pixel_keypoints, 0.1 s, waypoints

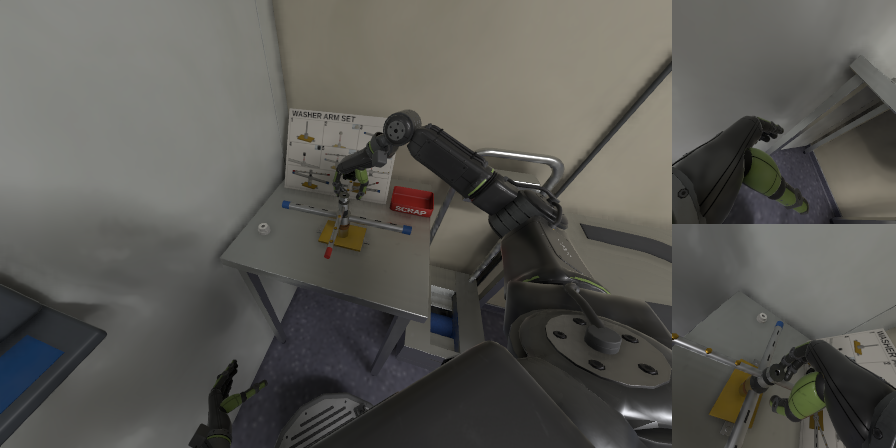R 39 -87 635, 0 71 71, -92 -28 28, 34, tips 15 21 124, 24 76 127, 6 65 125, -10 40 66, -21 39 60. L -244 414 616, 48 -27 84, 88 14 -46, 96, tips 15 12 123, 21 -106 124, 4 -106 125, -13 -107 122, -28 -104 102. Base. Head -24 45. Camera 1415, 0 -70 -71

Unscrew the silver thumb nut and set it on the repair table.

R508397489515458491500453488t500499500i500495499m500495500r500500500l500500500 L369787500426737500397709499 B500500500 E504496
